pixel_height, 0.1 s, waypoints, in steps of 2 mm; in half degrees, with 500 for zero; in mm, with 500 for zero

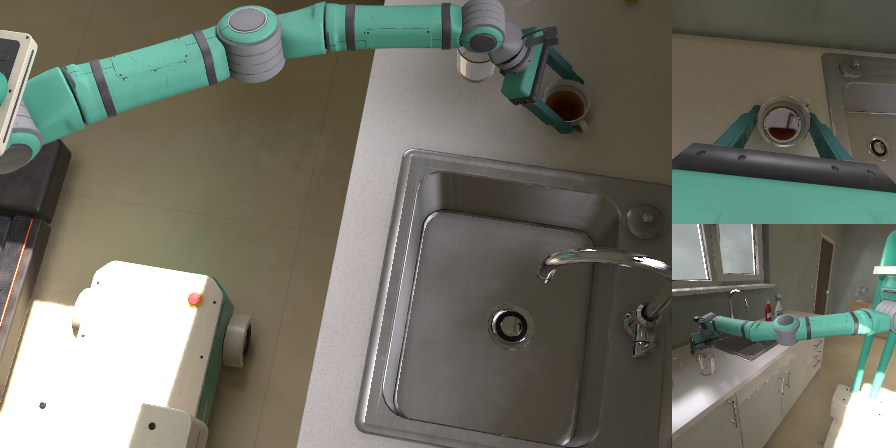R 311 1627 781, 63 76 -19, -29 0 -96, 87. Camera 2585, -7 94 32, 100 7 0

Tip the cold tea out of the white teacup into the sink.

R569104479500500500490
